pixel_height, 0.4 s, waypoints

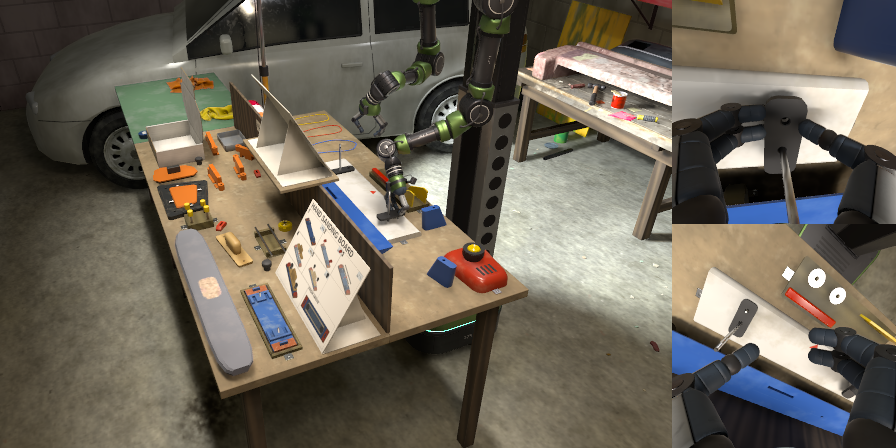R 124 972 2172, 0 100 0, 89 0 -45, 48, tips 0 -33 130, 12 32 131, -12 32 131. L 214 1131 1813, 5 99 -12, 39 -13 -91, 31, tips 0 23 127, 12 -25 131, -12 -25 131. Base. Camera 1154, -1 54 84, 100 1 0

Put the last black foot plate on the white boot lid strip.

R368133182500500500501t500500499i500500500m500500500 L396215012500500500485t500488493i500509497m500509496
